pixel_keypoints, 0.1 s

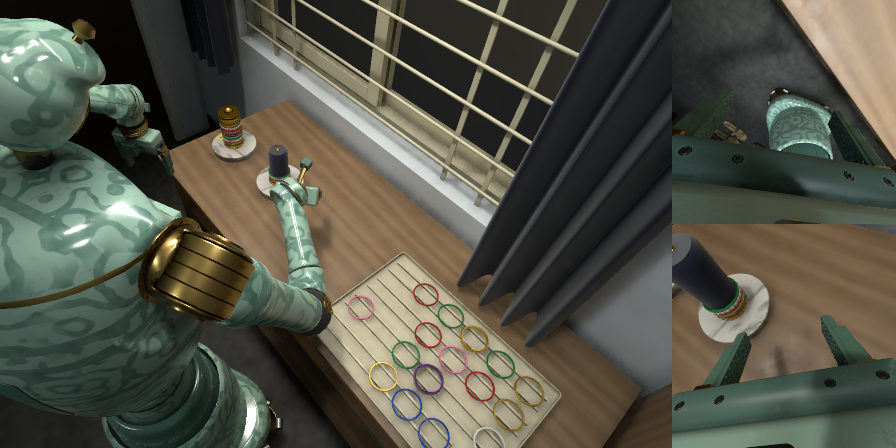R -93 -94 1183, 9 -14 99, 99 16 -7, 81. L -509 -159 1138, -4 62 79, 96 23 -13, 110. Base. Camera 980, 5 -62 -78

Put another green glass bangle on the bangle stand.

R469469488464458492498473483 L300361500
